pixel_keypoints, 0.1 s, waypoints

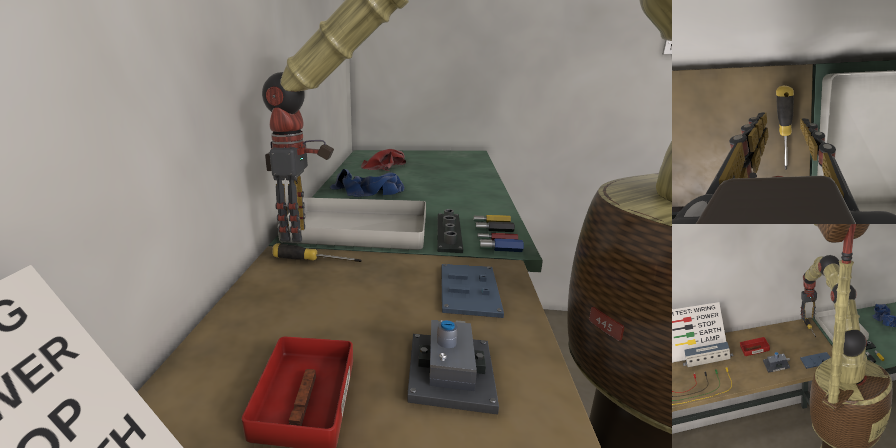R -88 6 917, 5 93 36, 22 -36 91, 54. Camera 412, -4 -93 -36

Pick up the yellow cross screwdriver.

R455429504454518504464498504
